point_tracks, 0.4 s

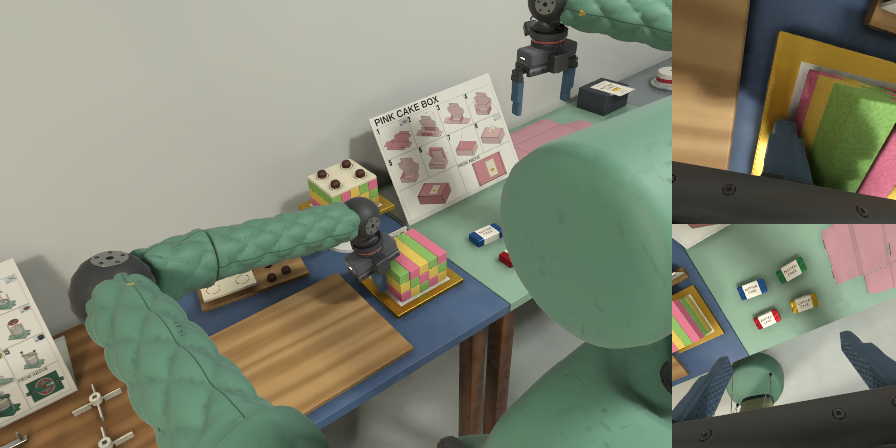R 433 -258 1136, 12 81 58, 93 -30 22, 110. L 104 140 1226, 27 73 63, 81 -53 26, 0. Camera 1642, -12 -81 -58
0: (546.4, 44.0, 1.066)
1: (514.0, 108.5, 1.121)
2: (565.9, 93.4, 1.150)
10: (368.5, 247.7, 1.151)
11: (384.1, 282.1, 1.229)
12: (377.2, 287.0, 1.224)

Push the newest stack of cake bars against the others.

0: (536.0, 51.6, 1.064)
1: (512.2, 113.5, 1.123)
2: (548.4, 102.8, 1.143)
10: (365.3, 247.4, 1.146)
11: (381.3, 281.9, 1.224)
12: (374.3, 286.9, 1.219)
